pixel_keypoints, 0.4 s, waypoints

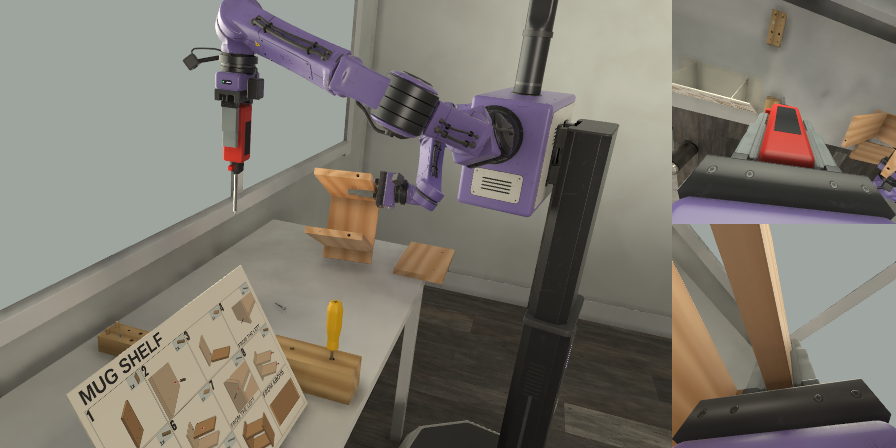R 48 -106 1563, -97 -12 19, 15 -98 13, 22. L -190 -165 1054, -9 93 35, 24 -32 92, 46. Base. Camera 1458, 7 -94 -34

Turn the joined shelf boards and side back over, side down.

R558454487515450488516440491 L403273499407366495395373503 B500500500
